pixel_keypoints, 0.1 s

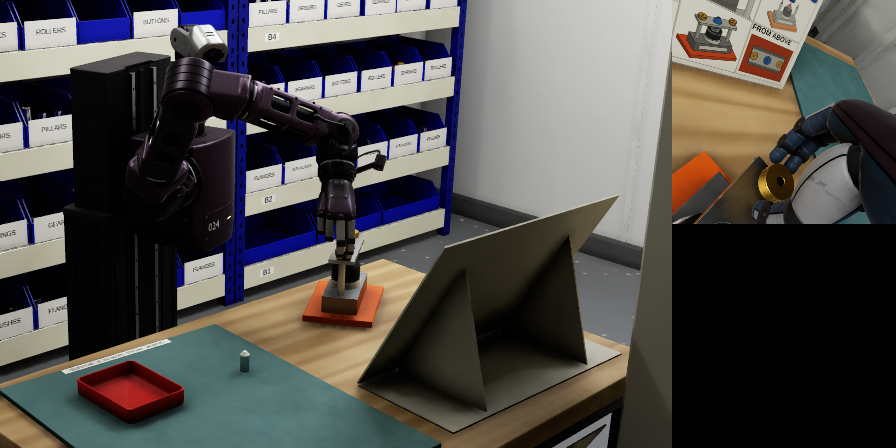R 12 43 1894, -4 95 31, 5 31 -95, 30, tips 13 18 104, 20 61 106, 5 61 105, -8 34 55, -18 33 50. Base. Camera 759, 4 -95 -31

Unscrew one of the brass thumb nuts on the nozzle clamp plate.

R508436499505529500506546498t500500500i500500500m500499500r500500500l500500499 B500500500
